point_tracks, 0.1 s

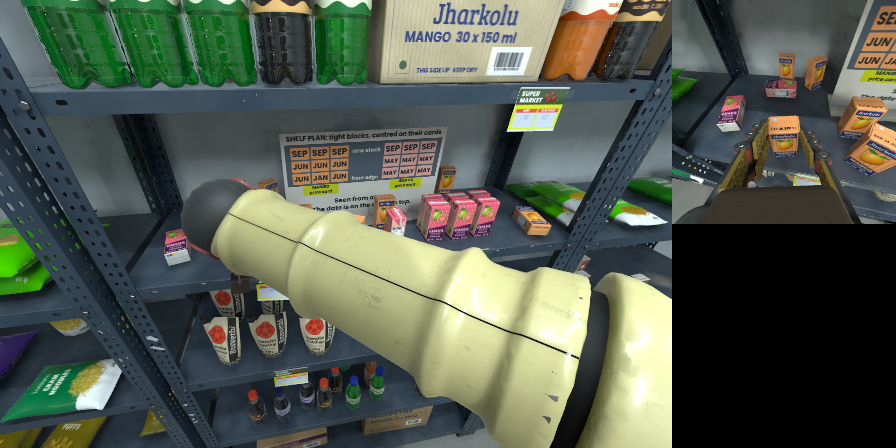R -198 22 547, -30 10 95, 93 -19 32, 45. Base. Head -10 32. Camera 401, 0 -85 -53
0: (233.0, 229.3, 0.433)
1: (218.9, 237.3, 0.536)
2: (252.8, 230.9, 0.557)
base: (0.000, 0.000, 0.000)
head: (-0.174, 0.559)

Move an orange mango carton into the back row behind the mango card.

0: (232.4, 222.9, 0.429)
1: (221.0, 231.7, 0.534)
2: (250.3, 226.4, 0.552)
head: (-0.176, 0.561)
